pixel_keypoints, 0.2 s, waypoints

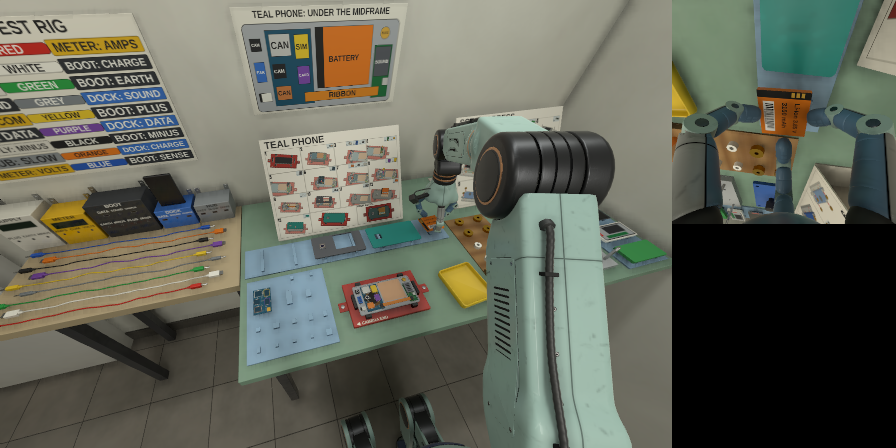R 310 -12 774, 11 73 67, 19 -68 71, 41, tips 0 -37 141, 30 19 137, -12 7 127. Base. Head -14 46. Camera 1396, 0 -70 -72

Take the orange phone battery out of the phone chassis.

R605445521599499526598485512t500513495i490484493m500500500
